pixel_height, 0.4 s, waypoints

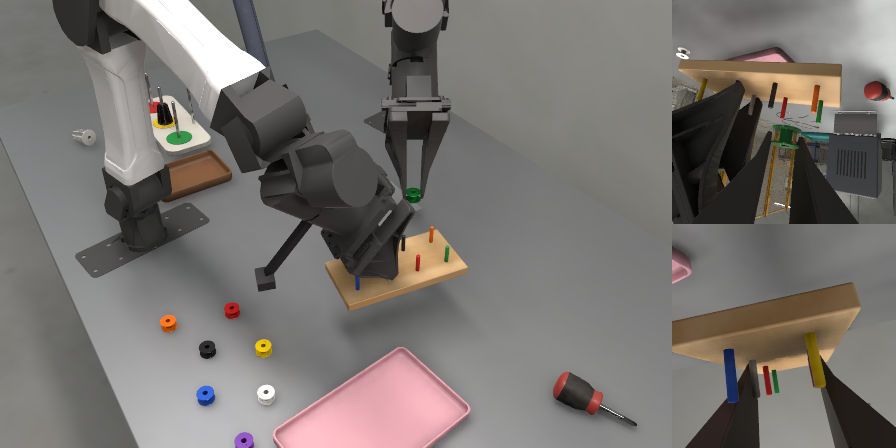R 57 509 549, 73 62 29, -36 -1 93, 44. L 100 457 628, 0 64 -77, 100 -2 -2, 19. Camera 616, 0 63 77, 100 0 0

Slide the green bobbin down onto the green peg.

R380260108500500500490 L443219161497492500490
